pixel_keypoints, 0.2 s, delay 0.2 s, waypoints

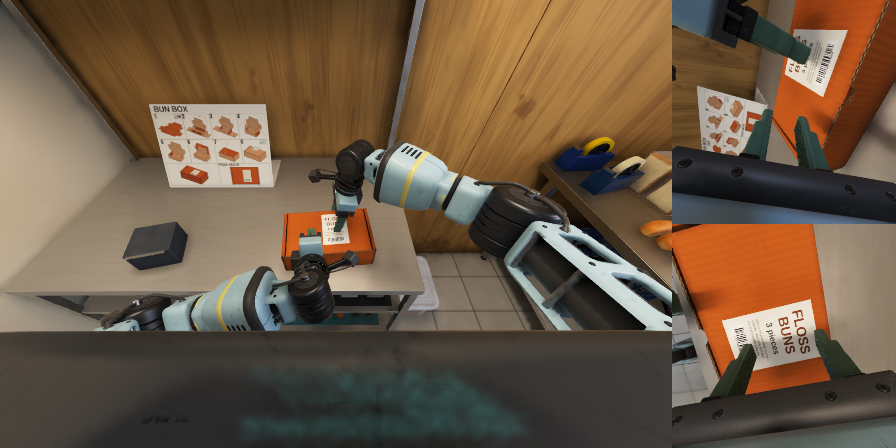R 2 -19 660, -21 60 77, -8 -80 59, 70. L -61 38 580, -9 -42 90, 2 91 42, 27. Base. Head 0 50. Camera 1427, 0 -64 -77

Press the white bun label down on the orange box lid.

R510459518502518516499483515 L434550450445538483440479434 B500500500 E501500
